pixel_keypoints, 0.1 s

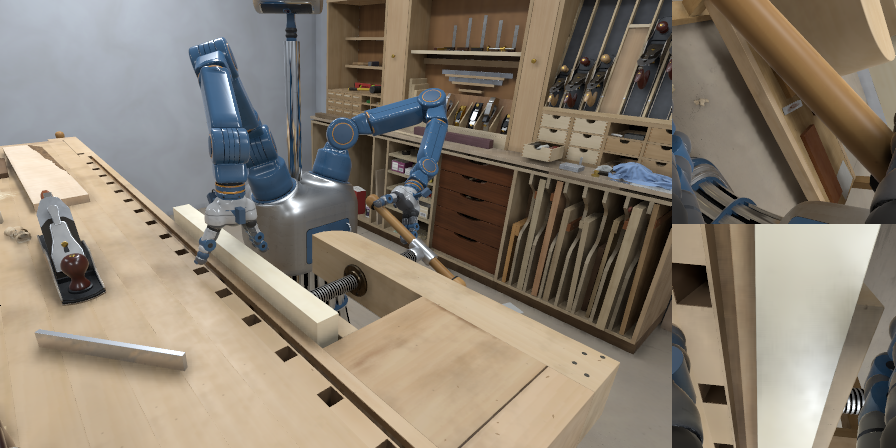R -223 51 890, -6 94 35, 76 -18 62, 114, tips 0 -69 117, 15 68 118, -15 68 119. L 170 -11 1195, -49 71 -51, -64 -69 -34, 115, tips 0 74 114, 15 -71 117, -15 -71 117. Camera 1360, 1 -92 -39

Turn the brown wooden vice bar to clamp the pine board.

R394452498364542496424521500t500499499i501498499m500499498 L574454502543473505571518499t500487506i500500500m500500500
